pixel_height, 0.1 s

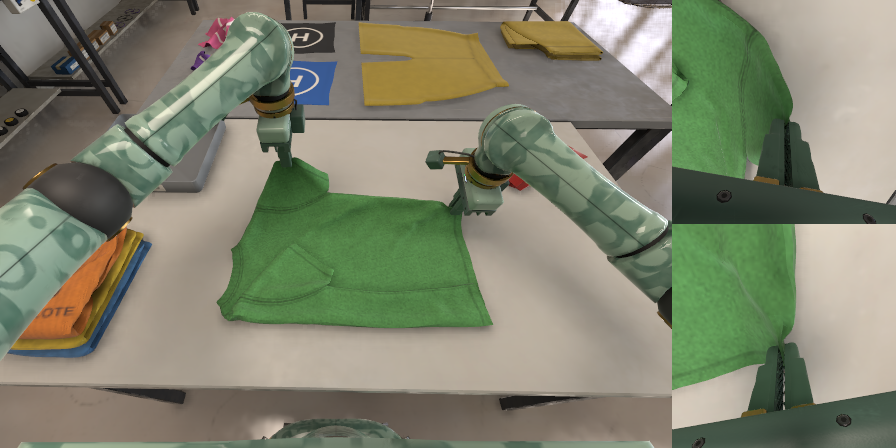R 246 460 376, 0 98 20, 1 -20 98, 4. L -98 386 438, 1 100 9, -1 -9 100, 3. Base. Head 0 54. Camera 515, 0 81 59, 100 0 0

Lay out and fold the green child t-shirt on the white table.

R457208060504500500497 L283161141502500500501 B500500500
